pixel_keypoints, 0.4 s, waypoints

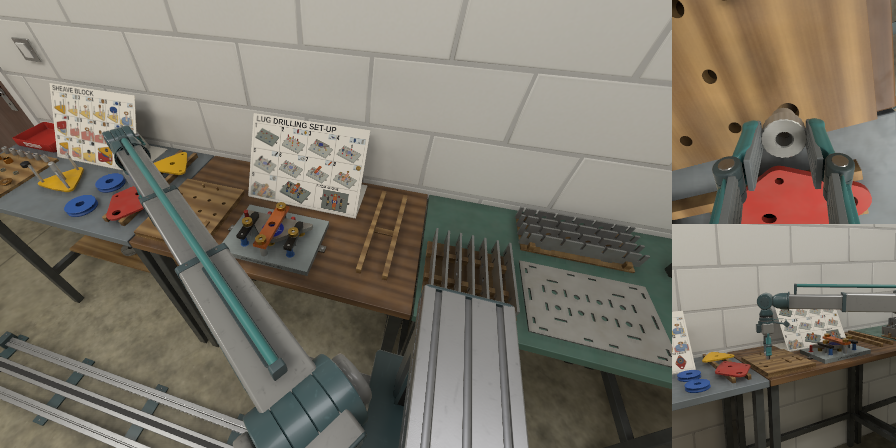R -603 -75 1044, 0 70 72, -52 61 -60, 32. Base. Camera 786, 0 -70 -72

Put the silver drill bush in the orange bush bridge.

R342415444361456447351468451 B500500500
